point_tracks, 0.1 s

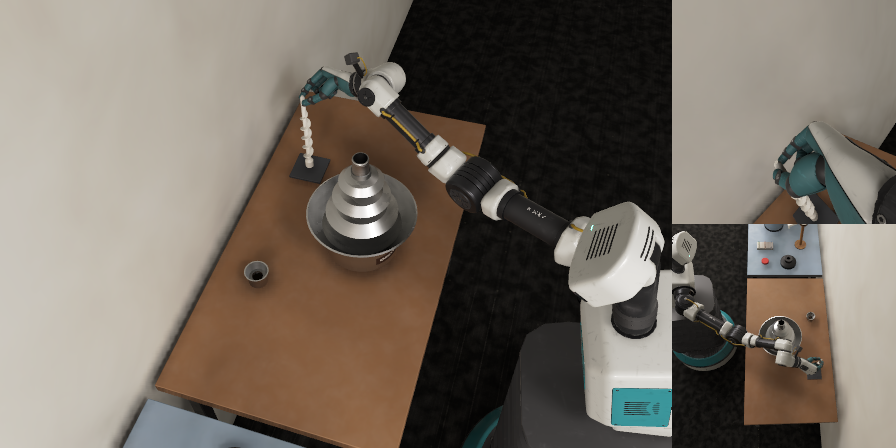R -76 -308 1674, -79 54 30, -29 -75 59, 0, tips 15 36 124, 16 58 125, 7 44 67, -10 40 60, -21 40 54. Base. Camera 1397, -4 -61 -79
0: (342.9, 68.0, 1.638)
1: (305.3, 100.3, 1.668)
2: (303.1, 94.9, 1.680)
3: (0.015, 0.036, 0.124)
4: (0.016, 0.058, 0.125)
5: (0.007, 0.044, 0.067)
6: (-0.010, 0.040, 0.060)
7: (-0.021, 0.040, 0.054)
base: (0.000, 0.000, 0.000)

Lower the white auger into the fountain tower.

0: (343.2, 61.8, 1.618)
1: (304.8, 94.0, 1.650)
2: (302.8, 88.6, 1.662)
3: (0.016, 0.042, 0.122)
4: (0.017, 0.053, 0.123)
5: (0.007, 0.043, 0.065)
6: (-0.010, 0.041, 0.059)
7: (-0.021, 0.041, 0.053)
